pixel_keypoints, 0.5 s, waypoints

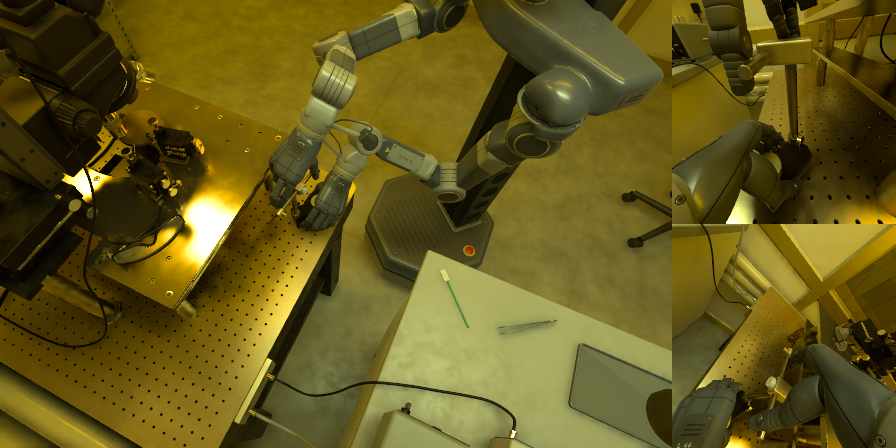R -89 -80 840, -17 38 91, -55 73 -41, 92, tips 34 -6 124, 16 102 124, 5 100 125, -10 40 66, -22 39 59. L -72 -30 986, -55 39 74, 12 -84 53, 48, tips 20 -18 125, 19 -85 125, 4 -77 125, -12 -76 121, -27 -76 110. Camera 1665, 2 -46 -89

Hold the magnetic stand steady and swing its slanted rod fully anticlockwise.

R467391510465413506456472500t463499497i515493502m501500500r500500500l500500501 L495451500472468497469494505t495459485i501525496m501514497r500500501l500500500
